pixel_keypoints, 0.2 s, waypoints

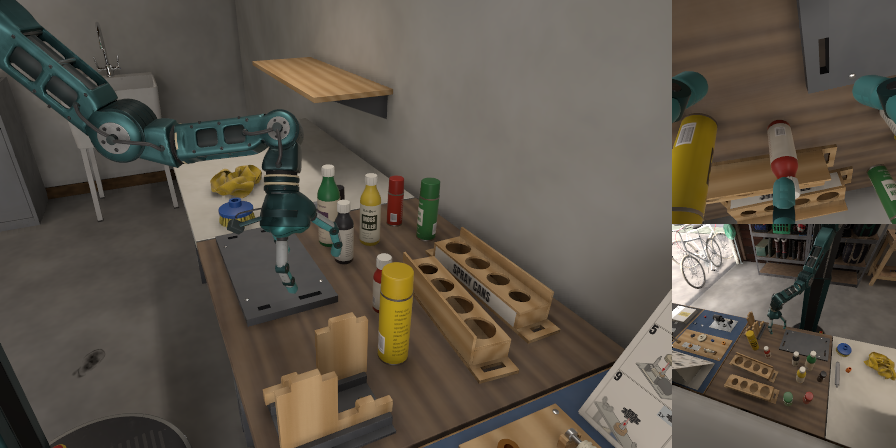R -60 67 852, 21 76 61, 28 -65 71, 107, tips 0 -65 153, 52 30 153, -52 30 153. Base. Camera 619, -1 -88 -47

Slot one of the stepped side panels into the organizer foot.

R454474421472588427477524428t500508500i490494500m510494500
